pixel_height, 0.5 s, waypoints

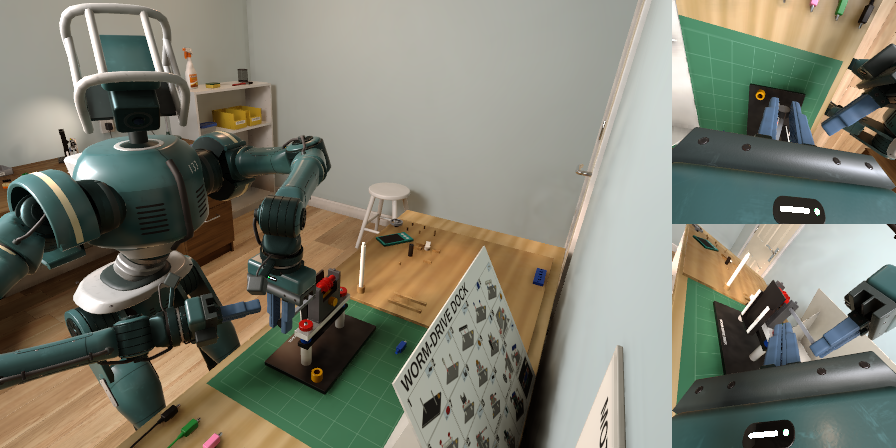R -145 479 640, 91 -1 42, 22 -85 -48, 0. L -86 467 581, -4 100 2, -85 -5 52, 16. Base. Camera 637, 1 42 91, 100 -3 0

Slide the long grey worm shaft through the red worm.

R253306158500500500505 L291311170501500500484 B500500500
